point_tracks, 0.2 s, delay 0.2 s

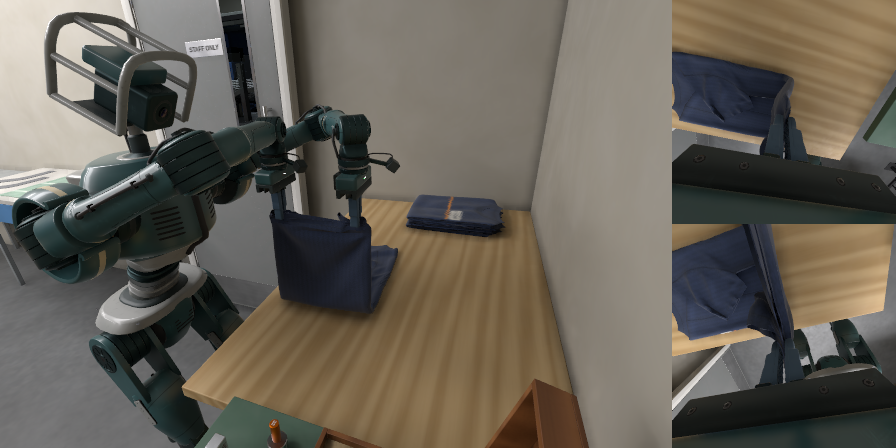R -141 -27 888, 6 91 41, -38 40 -83, 5. L 47 -8 814, 6 91 42, -37 41 -83, 4. Base. Camera 1402, -6 -91 -40
0: (273.8, 166.7, 0.839)
1: (282.4, 210.7, 0.899)
2: (277.3, 214.3, 0.878)
10: (353.1, 170.1, 0.764)
11: (353.2, 221.8, 0.804)
12: (356.5, 217.7, 0.824)
base: (0.000, 0.000, 0.000)

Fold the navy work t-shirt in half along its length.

0: (277.5, 157.6, 0.851)
1: (285.9, 201.6, 0.911)
2: (280.7, 205.2, 0.888)
10: (356.1, 160.3, 0.777)
11: (356.2, 211.5, 0.818)
12: (358.9, 208.4, 0.835)
